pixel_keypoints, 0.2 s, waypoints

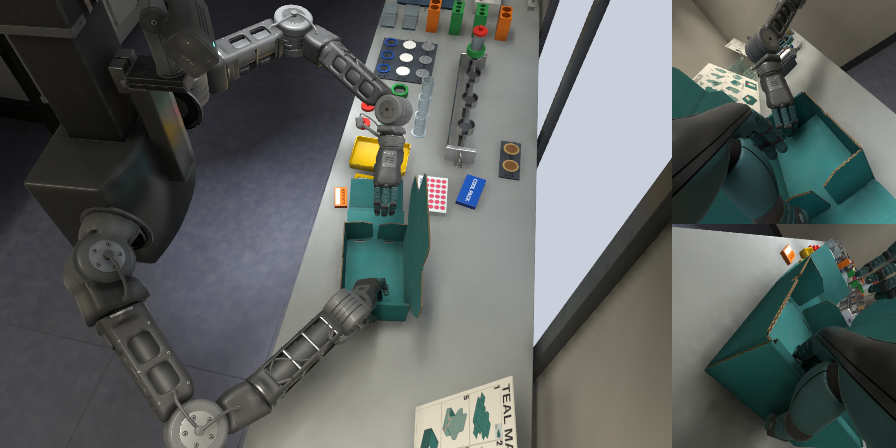R 92 206 1259, 39 57 72, 10 -81 58, 40, tips 16 24 124, 21 76 125, 4 82 125, -13 89 122. L 112 -60 1305, 0 70 71, 11 -71 70, 67, tips 15 -6 124, 21 -88 125, 4 -87 126, -13 -88 122. Base. Camera 1178, -2 -58 -81

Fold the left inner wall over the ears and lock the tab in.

R528588498537649497539600510t500480500i500513500m500507500r500500500 L545402508543441509542478504t500500500i500499500m499499499r500500500
